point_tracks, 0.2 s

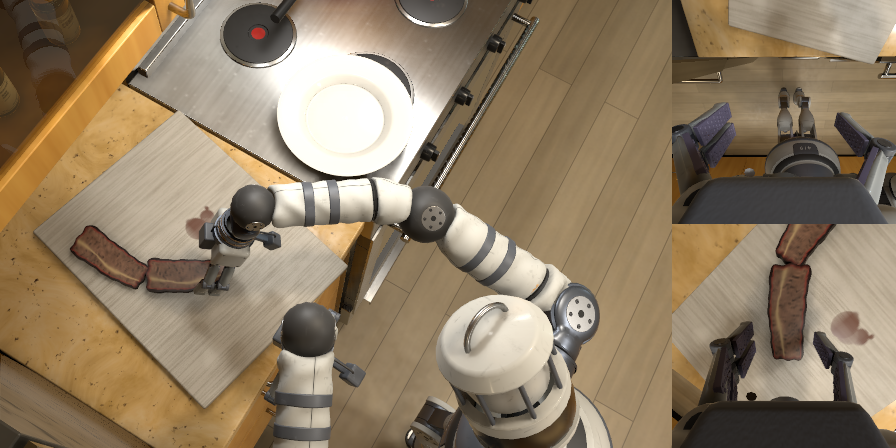R -223 73 1355, -43 43 80, -9 -90 43, 76. L -44 212 1164, -5 35 93, 51 -80 33, 120. Camera 1375, 5 -36 -93
0: (229.1, 236.7, 1.259)
1: (207.6, 290.6, 1.334)
2: (206.7, 240.2, 1.375)
10: (306.5, 347.7, 1.052)
11: (329.2, 324.8, 1.187)
12: (280.8, 404.7, 1.141)

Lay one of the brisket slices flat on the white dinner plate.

0: (228.4, 240.0, 1.279)
1: (206.5, 293.0, 1.353)
2: (205.6, 243.2, 1.394)
10: (306.5, 347.7, 1.052)
11: (329.2, 324.8, 1.187)
12: (280.8, 404.8, 1.141)
